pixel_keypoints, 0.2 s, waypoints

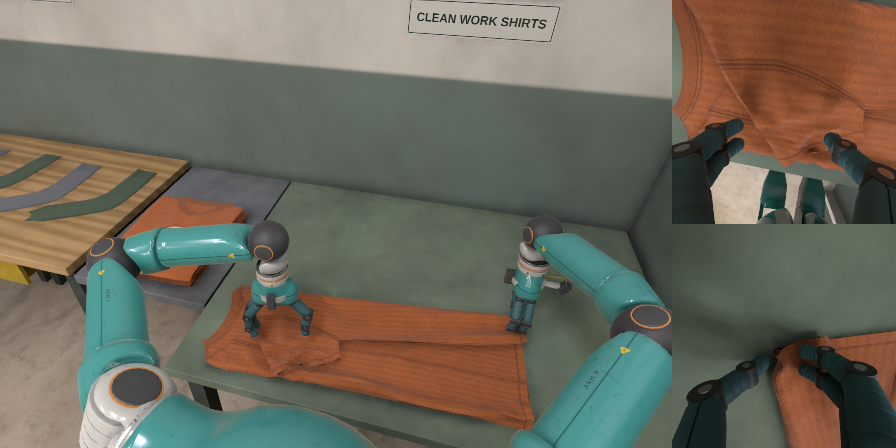R 405 216 982, -2 84 54, -28 52 -81, 31, tips 0 -25 145, 12 23 146, -12 23 147. L -117 216 900, 1 80 60, 100 4 -6, 88, tips 0 53 145, 12 -52 147, -12 -52 147. Base. Camera 787, 0 -80 -60

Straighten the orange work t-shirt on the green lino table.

R690579500676628503677654497t500499500i500501500m500502500 L438592500470656500417651500t500500500i500500500m500500500
